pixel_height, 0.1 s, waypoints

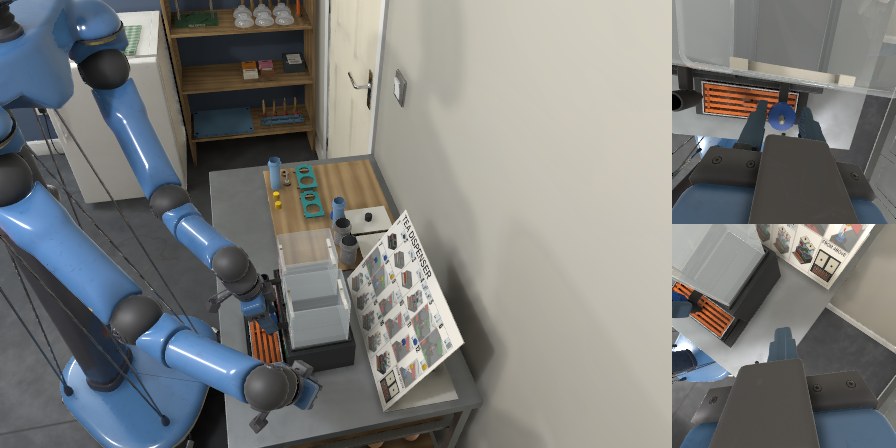R -26 994 537, 31 82 48, 84 0 -54, 0. L -129 1028 723, 31 95 5, 17 0 -99, 44. Base. Camera 1194, 2 70 72, 100 -3 0

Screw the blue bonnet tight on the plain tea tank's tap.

R309383200500500500501 L269318167500460500500 B500501500
